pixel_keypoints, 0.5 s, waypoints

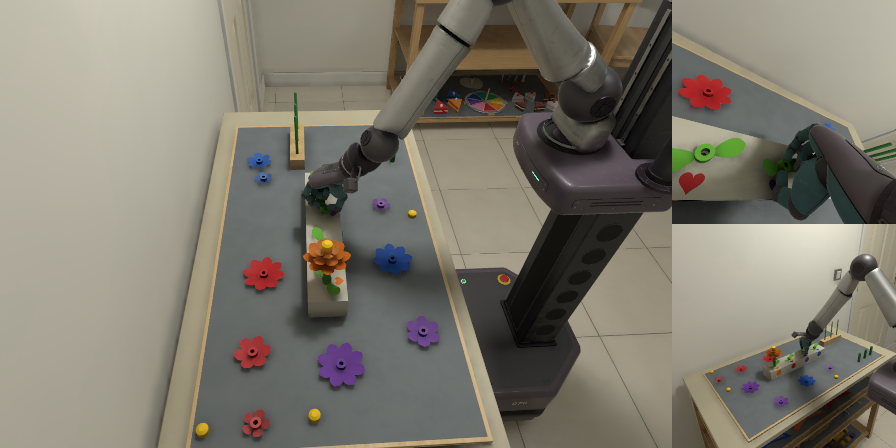R -28 -35 1077, -2 69 72, -95 -24 21, 5, tips 18 32 107, 18 60 108, 7 44 68, -10 41 61, -21 40 55. Base. Camera 819, 2 -70 -72

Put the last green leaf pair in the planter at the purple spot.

R485422504489482504482479503t500502499i500498499m500500501r500500500l500500500 B500500500
